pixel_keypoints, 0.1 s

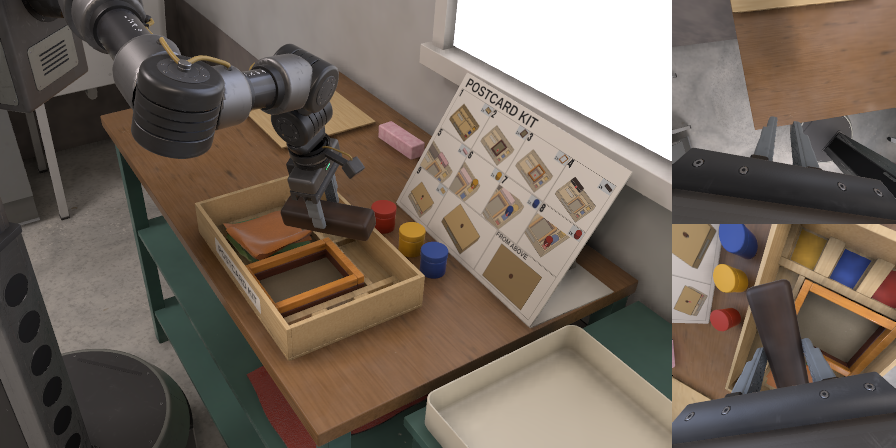R -18 -25 1236, 17 68 72, -37 72 -59, 50. L -520 -416 1659, 26 76 60, 16 58 -80, 20. Base. Camera 842, 0 -81 -59

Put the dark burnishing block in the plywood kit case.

R468386523491445516474477526 L255162500 B500500500
